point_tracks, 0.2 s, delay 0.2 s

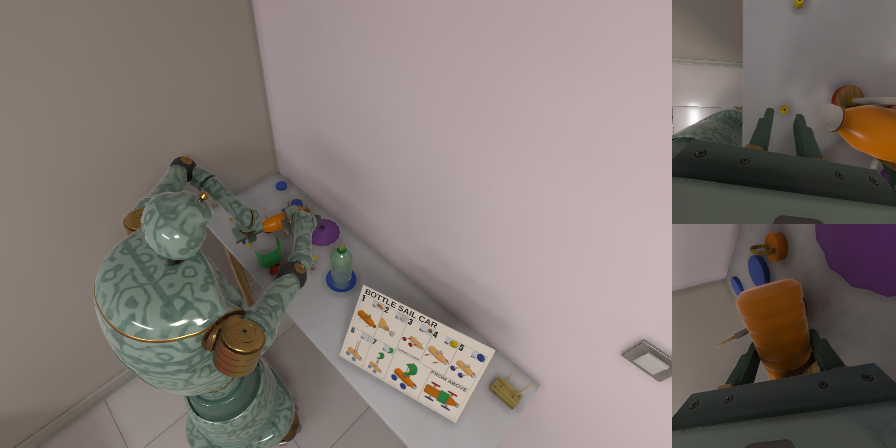R -205 -23 1548, -42 -9 90, 29 93 22, 64. L -354 61 1485, -20 37 91, 84 -41 36, 29. Base. Camera 1230, 0 -65 -76
0: (295.5, 219.7, 1.439)
1: (282.9, 208.0, 1.538)
2: (289.3, 226.8, 1.557)
10: (246.5, 227.2, 1.376)
11: (252.6, 235.5, 1.493)
12: (241.4, 240.6, 1.476)
base: (0.000, 0.000, 0.000)

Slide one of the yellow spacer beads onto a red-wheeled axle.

0: (295.6, 219.8, 1.440)
1: (283.2, 208.6, 1.540)
2: (289.4, 226.8, 1.558)
10: (247.6, 230.1, 1.395)
11: (253.6, 238.0, 1.512)
12: (242.5, 243.2, 1.495)
